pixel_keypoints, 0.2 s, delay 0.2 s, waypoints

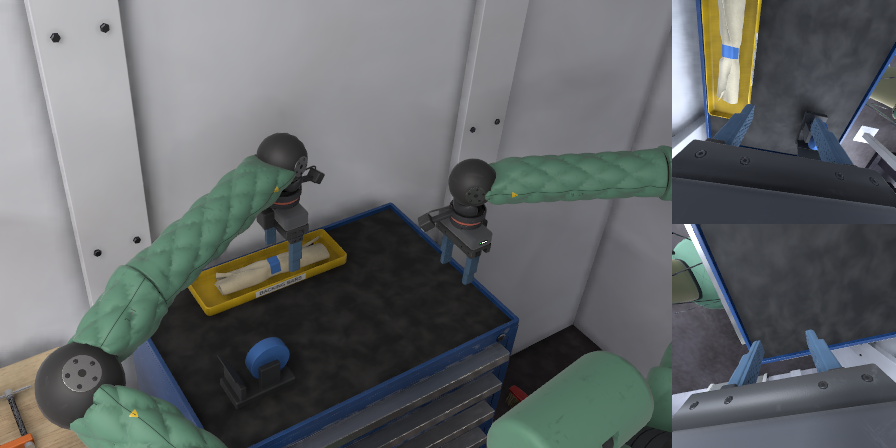R 242 87 1558, -4 78 62, -52 -55 65, 60. L -101 50 1462, -4 78 62, 54 54 -65, 80. Base. Camera 1148, 4 -78 -62

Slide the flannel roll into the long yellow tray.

done
